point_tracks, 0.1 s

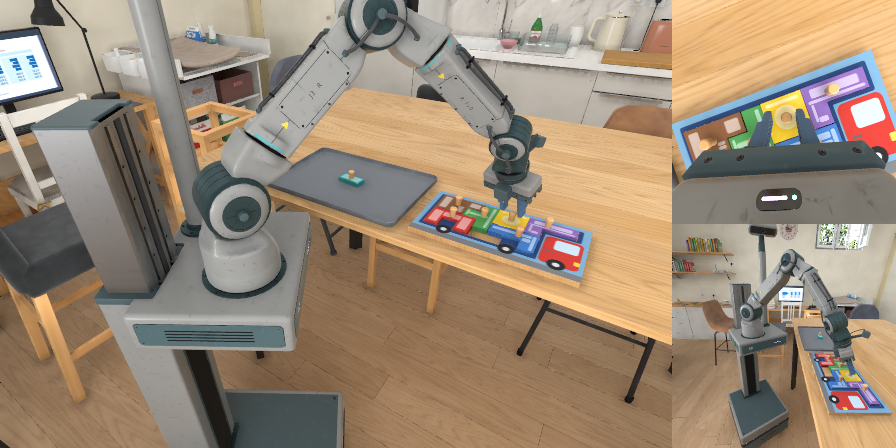R 418 -38 940, 35 58 74, 65 42 -64, 33. Base. Camera 555, -2 -83 -56
0: (510.5, 172.9, 0.851)
1: (501.3, 202.7, 0.957)
2: (522.3, 211.5, 0.923)
base: (0.000, 0.000, 0.000)

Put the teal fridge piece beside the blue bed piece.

0: (500.6, 160.8, 0.850)
1: (492.5, 192.0, 0.955)
2: (513.2, 200.4, 0.922)
